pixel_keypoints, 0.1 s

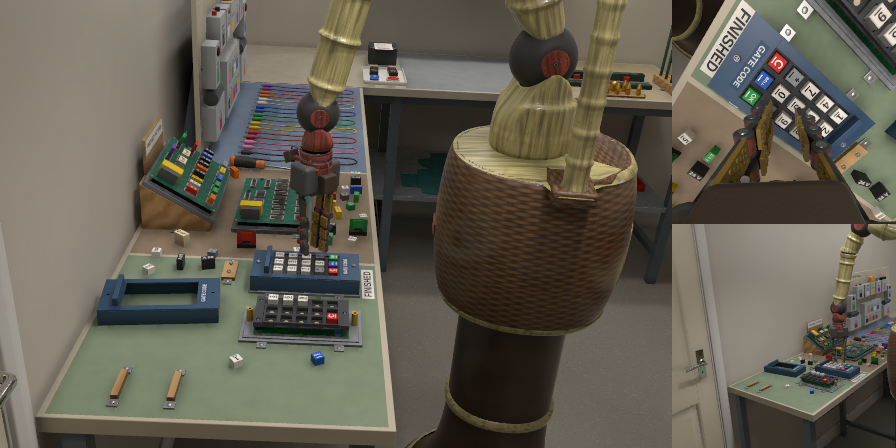R -49 38 1523, -6 90 44, -74 26 -62, 27. Base. Camera 797, 5 -89 -44

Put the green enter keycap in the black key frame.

R487428539495503534473508543 B500500500
